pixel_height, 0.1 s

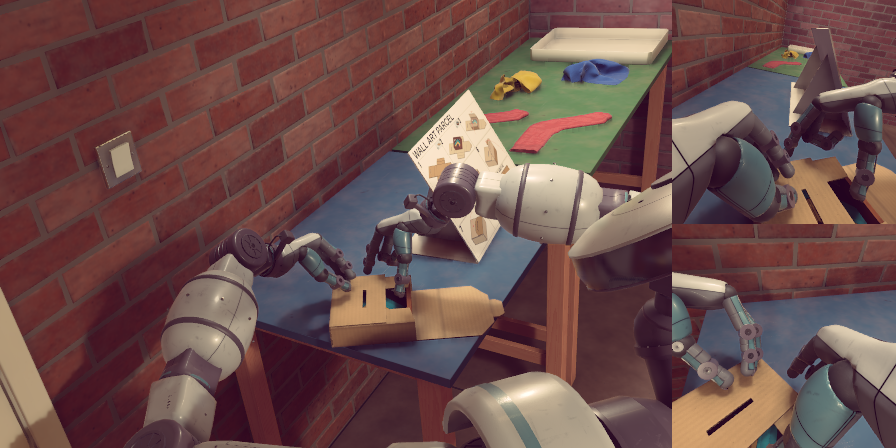R -6 783 1197, -38 88 -29, -49 8 87, 70, tips 21 -4 153, 21 119 155, 9 54 92. L -86 765 1177, 66 75 -4, -14 7 -99, 14, tips 21 -43 153, 30 -73 154, 5 -82 158. Base. Camera 847, -6 47 88, 99 13 0

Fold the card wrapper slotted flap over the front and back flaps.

R386271076502496499499t500501500i500500500m500500500 L344286063496500501500t500500500i500499500m499501500 B500500500
